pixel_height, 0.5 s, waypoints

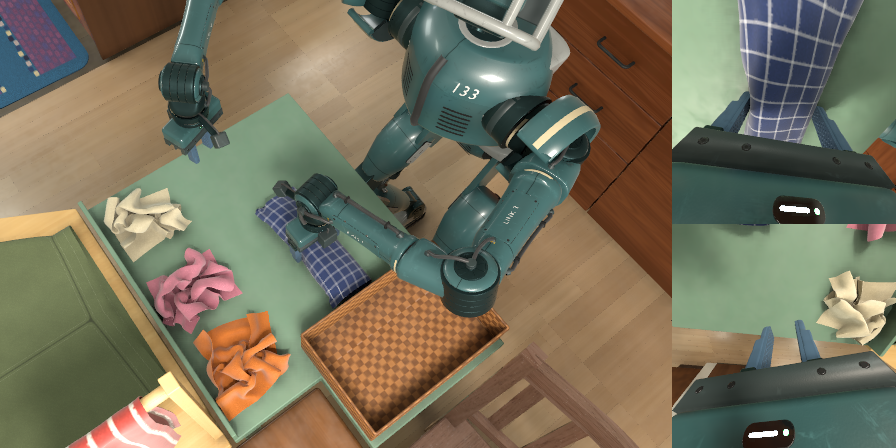R -216 1091 657, 0 100 0, -55 0 -84, 31. L 11 1198 510, 1 100 1, 79 -1 61, 84. Base. Camera 1212, 4 91 42, 100 -4 0

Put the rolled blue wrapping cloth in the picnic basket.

R200148121 L315242015500500500489
